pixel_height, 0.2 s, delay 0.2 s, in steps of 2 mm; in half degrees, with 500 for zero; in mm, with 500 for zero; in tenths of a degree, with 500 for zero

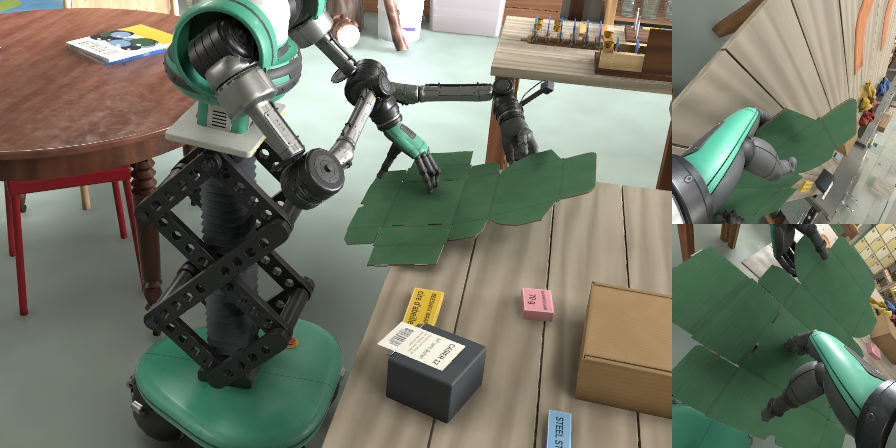R 183 881 1837, -10 99 -1, 96 9 -25, 96, tips 15 -12 123, 21 106 124, 3 106 125, -13 107 122, -28 104 102. L 447 819 1826, -17 -4 -99, -48 -87 12, 29, tips 15 -25 124, 21 -70 125, 4 -69 125, -12 -70 122, -28 -72 109. Base. Camera 1710, 1 48 88, 100 -3 0

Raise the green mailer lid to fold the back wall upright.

R404184408500500501500t500500500i500500500m500500501r500500500 L524155450499502491499t500500501i500502500m500500500r500500500l500501500 B500500500
